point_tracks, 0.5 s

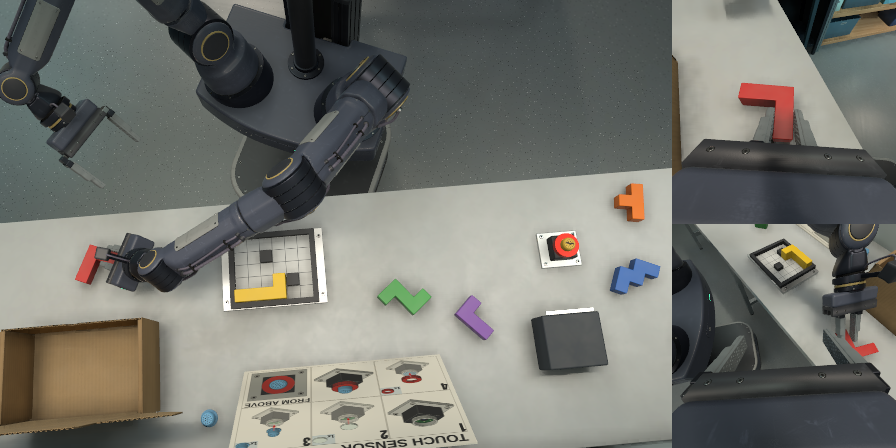R -447 -132 1208, 61 57 55, -49 82 -30, 110. L -495 72 1297, -72 -7 70, 31 -92 23, 26. Base. Camera 1309, 0 -24 -97
0: (65.2, 119.3, 1.142)
1: (134.7, 133.9, 1.227)
2: (96.2, 183.9, 1.189)
10: (135.3, 262.6, 1.213)
11: (113.1, 246.2, 1.302)
12: (104.7, 266.0, 1.291)
base: (0.000, 0.000, 0.000)

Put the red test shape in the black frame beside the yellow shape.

0: (65.3, 119.3, 1.142)
1: (134.8, 134.0, 1.227)
2: (96.3, 183.9, 1.188)
10: (130.6, 260.1, 1.186)
11: (105.8, 249.3, 1.271)
12: (102.1, 258.0, 1.267)
base: (0.000, 0.000, 0.001)
